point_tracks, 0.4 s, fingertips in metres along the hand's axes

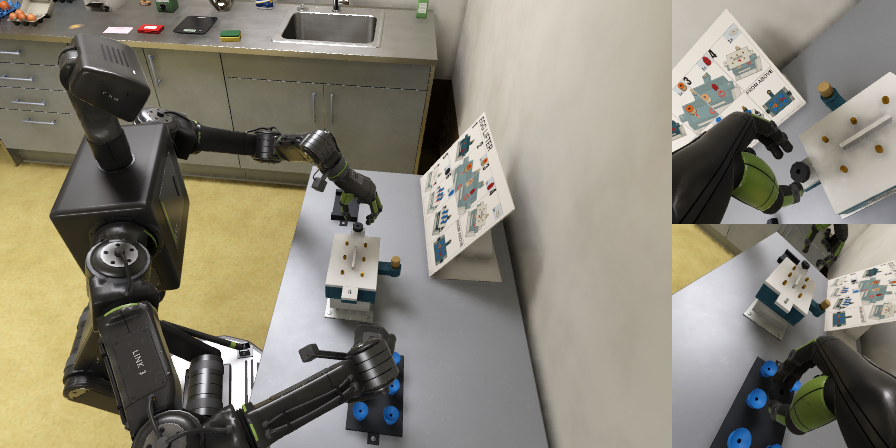R 52 277 879, -1 71 70, 15 -69 71, 19, tips 15 28 124, 23 61 125, 6 63 125, -10 41 57, -22 41 52. L 58 -17 1139, -1 71 71, -99 -10 9, 37, tips 15 -21 125, 24 -73 125, 6 -72 125, -10 -40 66, -21 -39 60. Base. Camera 938, 1 -71 -70
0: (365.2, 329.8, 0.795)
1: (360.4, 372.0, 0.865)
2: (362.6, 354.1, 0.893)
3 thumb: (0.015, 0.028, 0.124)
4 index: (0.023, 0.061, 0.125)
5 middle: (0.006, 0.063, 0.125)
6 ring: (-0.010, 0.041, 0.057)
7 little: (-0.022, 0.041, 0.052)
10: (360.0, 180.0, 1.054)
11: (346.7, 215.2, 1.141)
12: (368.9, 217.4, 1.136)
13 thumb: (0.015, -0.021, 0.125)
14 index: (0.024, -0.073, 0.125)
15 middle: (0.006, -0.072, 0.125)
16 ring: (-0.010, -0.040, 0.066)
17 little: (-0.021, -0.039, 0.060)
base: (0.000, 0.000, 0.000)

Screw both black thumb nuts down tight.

0: (359.3, 280.2, 0.839)
1: (357.0, 321.0, 0.914)
2: (355.4, 311.1, 0.932)
3 thumb: (0.017, 0.045, 0.119)
4 index: (0.022, 0.052, 0.122)
5 middle: (0.005, 0.054, 0.122)
6 ring: (-0.011, 0.041, 0.057)
7 little: (-0.022, 0.042, 0.051)
10: (359.9, 180.0, 1.054)
11: (346.7, 215.3, 1.141)
12: (368.7, 217.5, 1.136)
14 index: (0.024, -0.073, 0.126)
15 middle: (0.006, -0.073, 0.126)
17 little: (-0.021, -0.038, 0.060)
